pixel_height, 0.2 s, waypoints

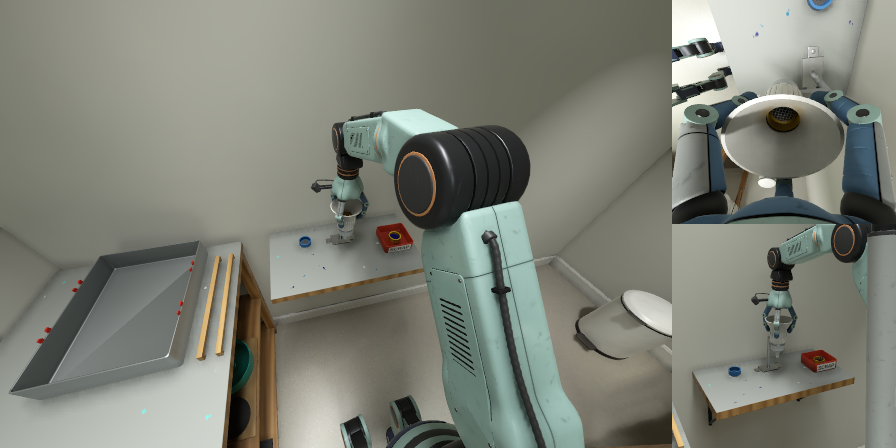R 32 473 537, -1 100 -1, 37 1 93, 67, tips 0 -41 147, 36 21 147, -36 21 147. Camera 658, 0 69 73, 100 0 0

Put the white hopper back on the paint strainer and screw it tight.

R345215185500446500501t500500500i500500500m500500500
